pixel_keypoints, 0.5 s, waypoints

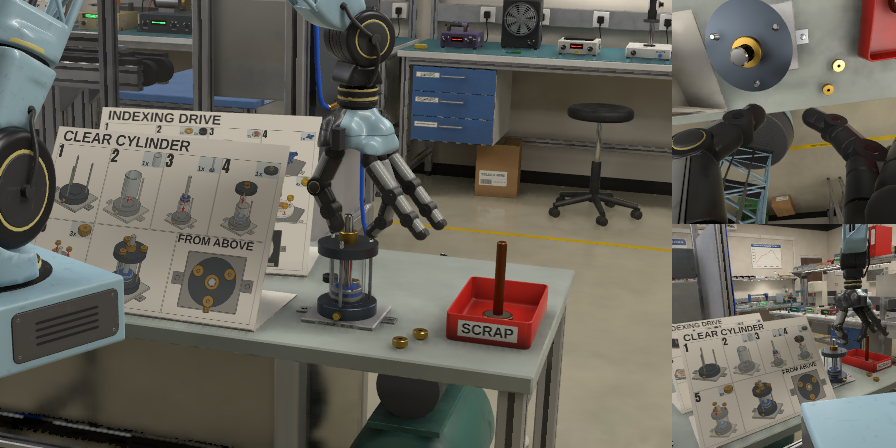R 28 -3 1686, -2 96 26, 88 14 -46, 37, tips 0 -31 176, 30 123 158, 0 30 178, -30 122 159. Camera 602, 2 -97 -26

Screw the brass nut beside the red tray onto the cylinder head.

R573444492556553497584567485t500499500i500502499m500500500r500503498
